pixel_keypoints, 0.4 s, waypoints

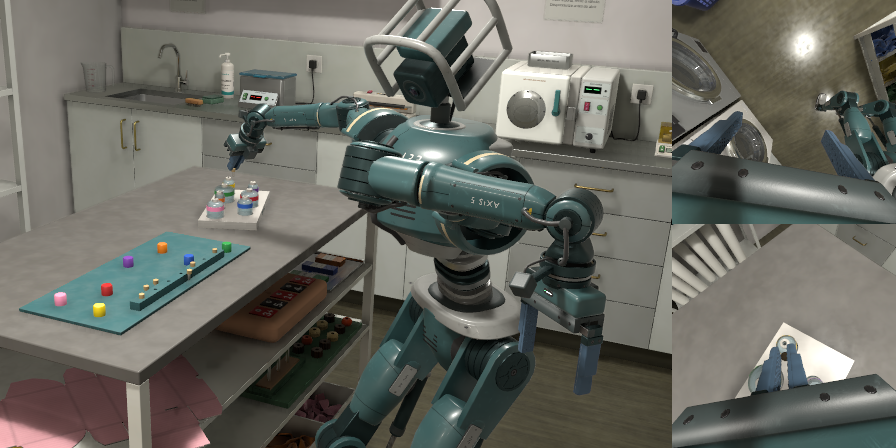R -304 -175 2339, -44 60 67, 75 -15 64, 10. L 292 187 1058, -4 95 32, -39 -31 87, 110. Base. Camera 706, 4 -95 -32

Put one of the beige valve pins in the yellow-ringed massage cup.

R407372508390412509396411506 L726583500 B500501500
